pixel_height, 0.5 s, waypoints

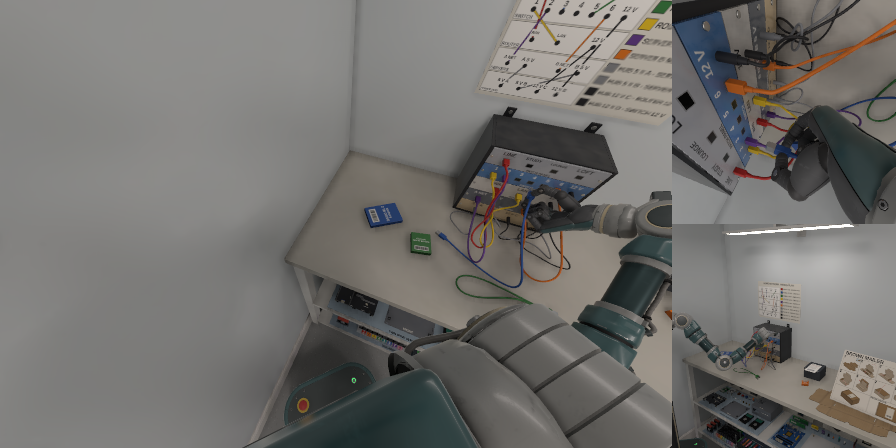R 469 439 398, -57 0 82, 0 100 0, 1, tips 19 35 107, 18 55 109, 7 46 62, -10 43 55, -22 42 51. Base. Camera 633, 0 82 58, 100 0 0

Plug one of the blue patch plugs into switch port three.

R514189174500500500499t501509495i501491495m500500500r500500500l500500500 B500500500
